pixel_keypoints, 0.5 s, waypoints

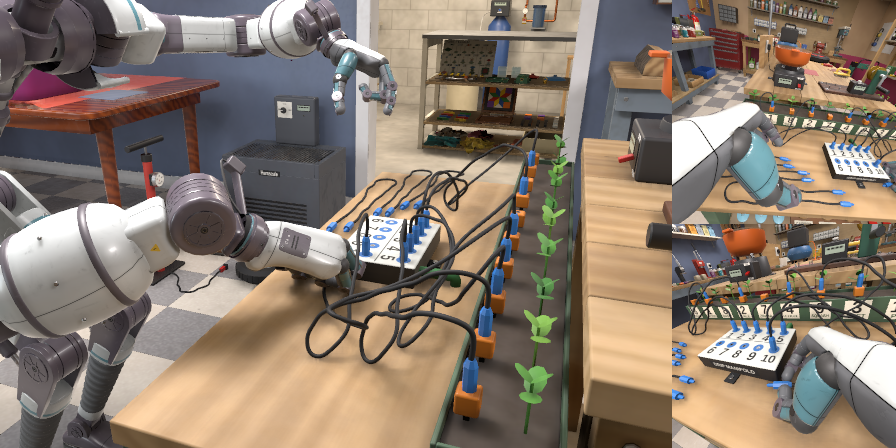R -10 86 901, 20 48 85, 96 9 -28, 0, tips 25 40 132, 28 68 134, 9 54 89. L 59 -241 1203, -6 95 -32, -100 -3 9, 50, tips 21 -9 153, 21 -106 154, 8 -54 93. Base. Camera 409, 0 -93 -37

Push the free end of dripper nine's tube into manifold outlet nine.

R474514492488568492498569494t500511496i501491496m500500492 L530249500512323500543324500t501500500i500500500m500500500 B500500500
